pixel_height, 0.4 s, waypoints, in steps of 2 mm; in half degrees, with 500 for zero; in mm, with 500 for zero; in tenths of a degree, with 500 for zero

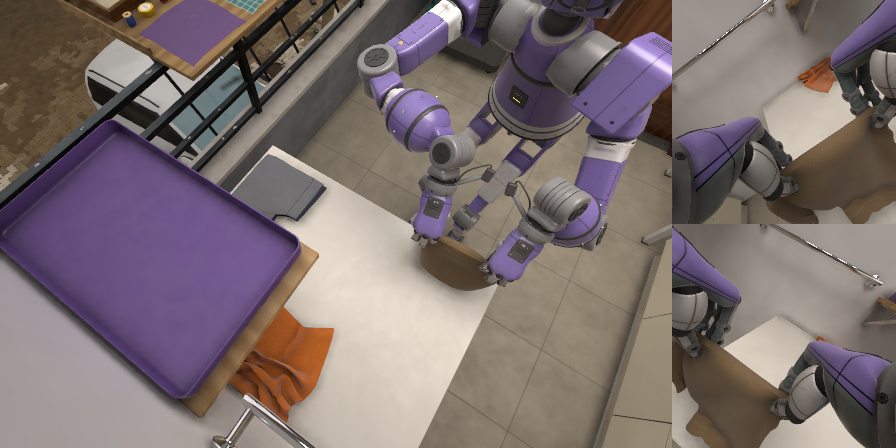R 217 767 298, 12 99 -5, -43 1 -90, 3, tips 17 31 125, 19 49 125, 4 49 125, -13 47 122. L 337 767 224, 0 100 3, 57 -2 82, 6, tips 17 -27 125, 25 -48 125, 5 -49 126, -13 -47 122. Base. Camera 1739, -1 92 40, 100 1 0

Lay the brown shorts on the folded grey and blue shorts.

R436222504497509501497t501526491i500487494m501493496r500500500 L492257504497509502494t500472491i494513494m500509496r500500500
